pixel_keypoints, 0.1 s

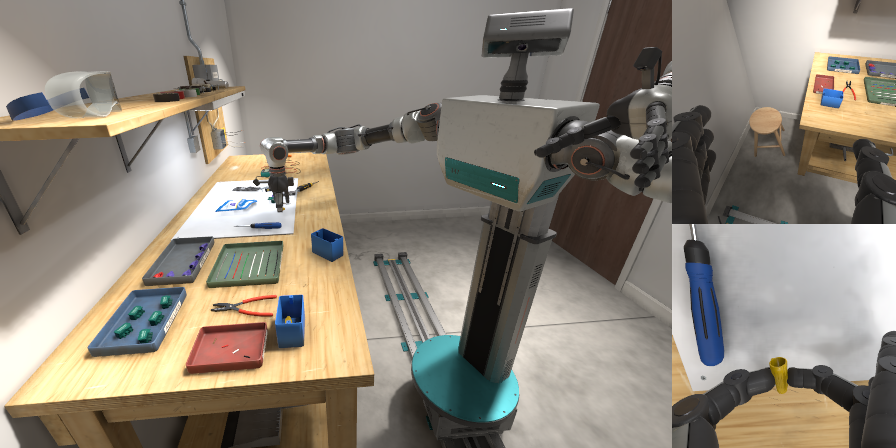R -218 -56 1265, 0 89 45, -9 -45 89, 7, tips 0 -16 129, 23 91 138, 0 9 130, -23 88 141. L 381 -102 481, -81 59 -3, -28 -33 90, 126, tips 0 76 145, 23 -74 147, 0 -74 147, -23 -74 147. Base. Camera 543, -2 -90 -44

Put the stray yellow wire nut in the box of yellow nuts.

R443424469444470471444468463t500503498i500500500m500497498r500499501 L811329500
